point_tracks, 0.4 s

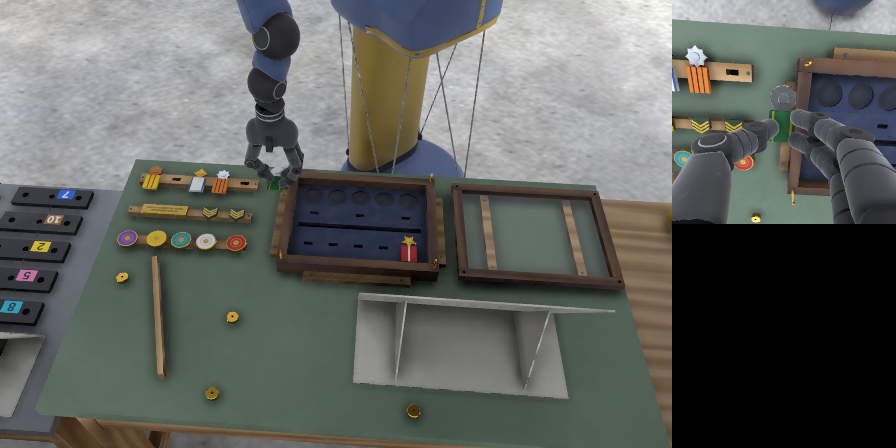R -138 -112 1349, -1 62 78, 100 6 -4, 12, tips 0 -18 177, 15 17 179, -15 17 178. Base. Camera 1094, 1 -63 -78
0: (271.6, 136.0, 1.255)
1: (268.5, 174.0, 1.349)
2: (282.3, 174.9, 1.348)
3: (0.000, -0.018, 0.177)
4: (0.015, 0.017, 0.179)
5: (-0.015, 0.017, 0.178)
base: (0.000, 0.000, 0.000)

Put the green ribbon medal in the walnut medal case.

0: (312.6, 153.8, 1.224)
1: (309.4, 191.7, 1.318)
2: (318.2, 192.2, 1.317)
3: (0.000, 0.006, 0.165)
4: (0.015, -0.002, 0.170)
5: (-0.015, -0.002, 0.170)
